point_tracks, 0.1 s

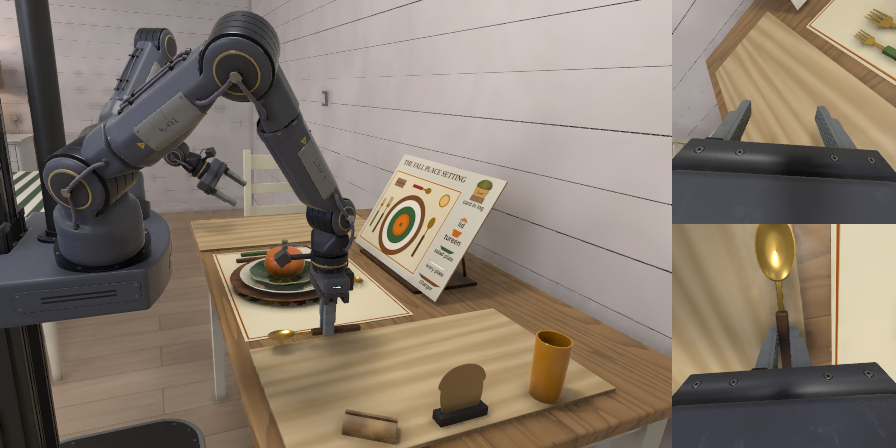R -17 197 868, -4 96 28, -28 -28 92, 13. L -323 -103 1484, 78 52 35, -23 75 -62, 79. Base. Camera 478, 4 -96 -28
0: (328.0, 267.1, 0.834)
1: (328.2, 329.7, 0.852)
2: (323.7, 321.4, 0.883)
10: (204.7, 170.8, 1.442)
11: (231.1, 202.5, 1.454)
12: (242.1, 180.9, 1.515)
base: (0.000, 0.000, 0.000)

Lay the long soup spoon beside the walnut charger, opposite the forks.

0: (327.9, 266.0, 0.834)
1: (326.9, 327.0, 0.858)
2: (324.6, 321.9, 0.877)
10: (204.7, 170.8, 1.442)
11: (231.1, 202.4, 1.454)
12: (242.1, 180.9, 1.515)
